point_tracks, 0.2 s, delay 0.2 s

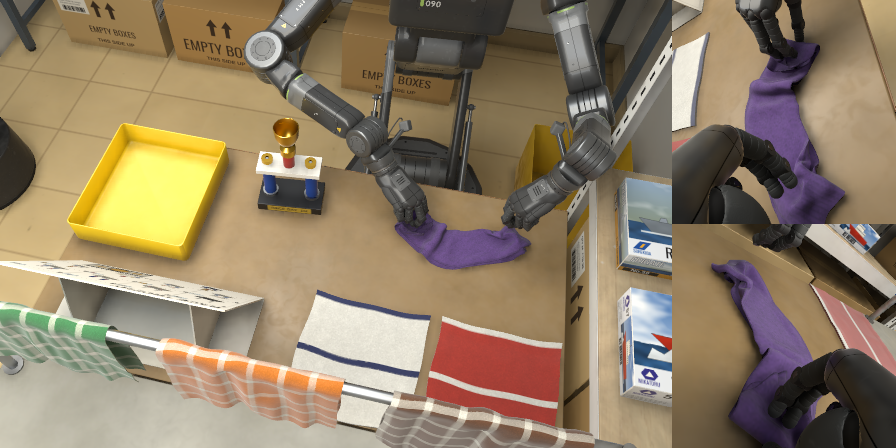R 171 -19 1384, 11 64 76, 68 51 -53, 18, tips 15 31 124, 24 64 125, 6 64 126, -10 40 65, -21 39 59. L 413 -15 1304, 20 50 85, 96 -27 -7, 32, tips 15 -23 124, 23 -70 126, 6 -70 125, -10 -41 66, -21 -39 60. Base. Camera 1173, 1 -54 -84
0: (407.7, 178.8, 1.293)
1: (402.7, 210.8, 1.395)
2: (415.0, 219.1, 1.374)
3: (0.015, 0.031, 0.124)
4: (0.024, 0.064, 0.125)
5: (0.006, 0.064, 0.126)
6: (-0.010, 0.040, 0.065)
7: (-0.021, 0.039, 0.059)
10: (528.5, 186.3, 1.203)
11: (535.9, 213.1, 1.302)
12: (512.7, 219.6, 1.306)
13: (0.015, -0.023, 0.124)
14: (0.023, -0.070, 0.126)
15: (0.006, -0.070, 0.125)
16: (-0.010, -0.041, 0.066)
17: (-0.021, -0.039, 0.060)
base: (0.000, 0.000, 0.000)

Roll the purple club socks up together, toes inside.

0: (409.2, 180.2, 1.293)
1: (406.5, 213.7, 1.391)
2: (414.3, 219.0, 1.378)
3: (0.015, 0.038, 0.125)
4: (0.024, 0.057, 0.125)
5: (0.006, 0.055, 0.126)
6: (-0.010, 0.041, 0.066)
7: (-0.021, 0.040, 0.059)
10: (528.4, 186.3, 1.203)
11: (535.9, 213.2, 1.302)
12: (512.7, 219.6, 1.306)
16: (-0.010, -0.041, 0.065)
